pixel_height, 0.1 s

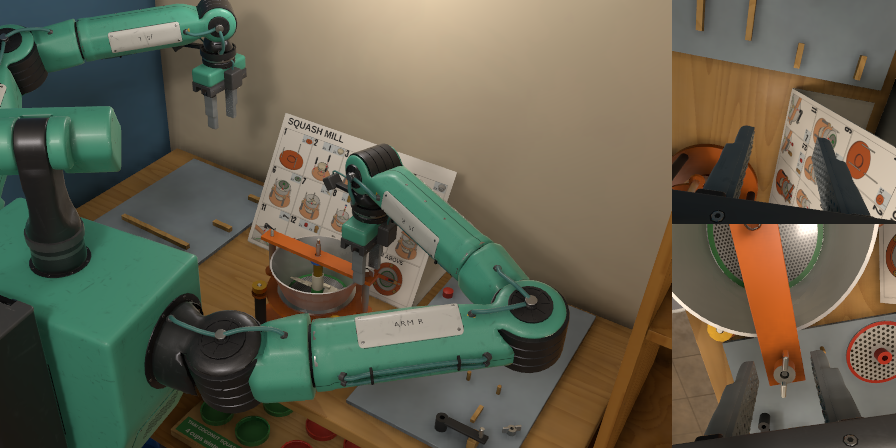R 79 894 1107, 0 100 0, 55 0 83, 42. L -209 785 1453, 0 100 1, 54 -1 84, 47. Base. Camera 1108, 2 58 81, 100 -3 0

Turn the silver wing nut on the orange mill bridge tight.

R366269213500500500460 L221116322
